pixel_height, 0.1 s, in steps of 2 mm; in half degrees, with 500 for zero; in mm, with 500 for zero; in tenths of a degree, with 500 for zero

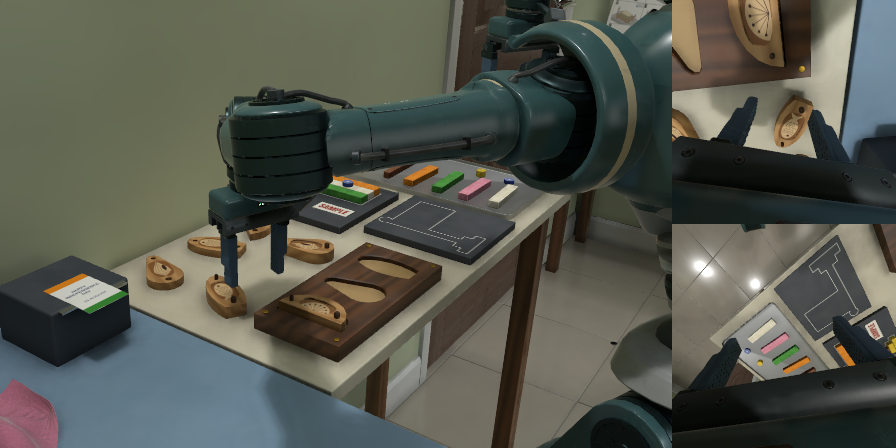R 304 323 1278, 0 100 0, -86 0 -51, 110. L -92 500 965, 0 100 1, -80 0 -60, 61. Base. Camera 1384, 1 41 91, 100 -4 0

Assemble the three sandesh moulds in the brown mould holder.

R515092530 L231268439500516501500 B500500500
